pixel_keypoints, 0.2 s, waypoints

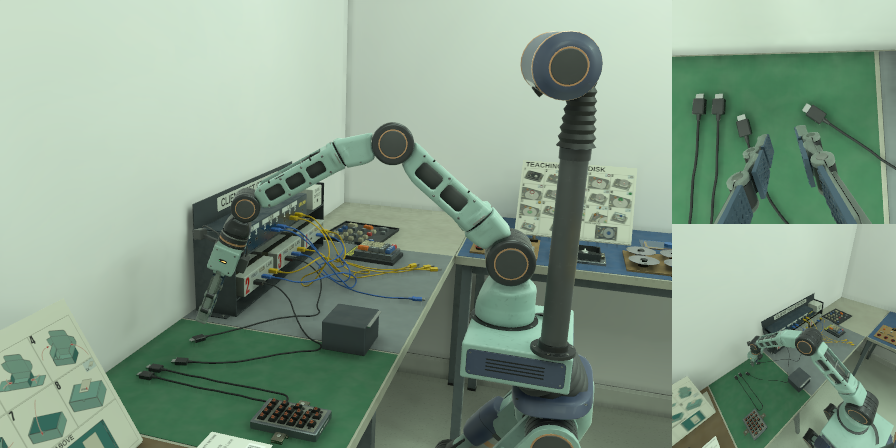R -307 204 1580, -38 88 28, 6 -27 96, 30. Base. Camera 1536, 2 -96 -27

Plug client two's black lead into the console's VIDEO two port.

R374585476354659475359646476 B500500500
